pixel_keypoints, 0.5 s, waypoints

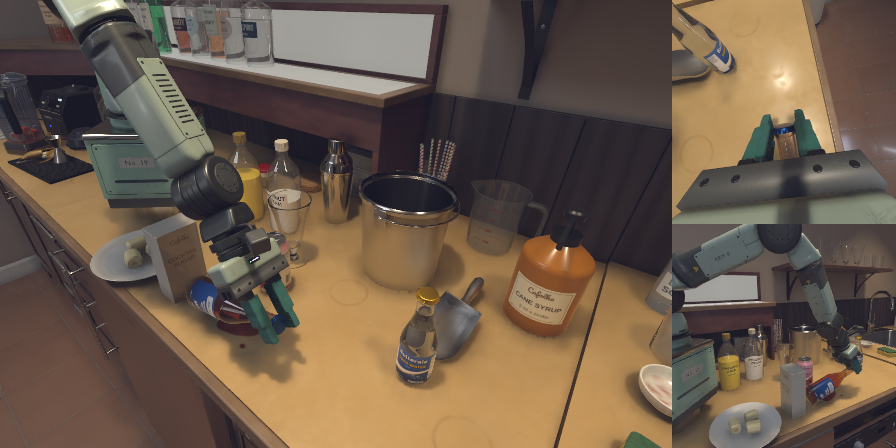R -83 151 524, 43 90 11, -64 39 -67, 30. Camera 488, 2 -85 -52

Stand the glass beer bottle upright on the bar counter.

R414428354467545357444568360
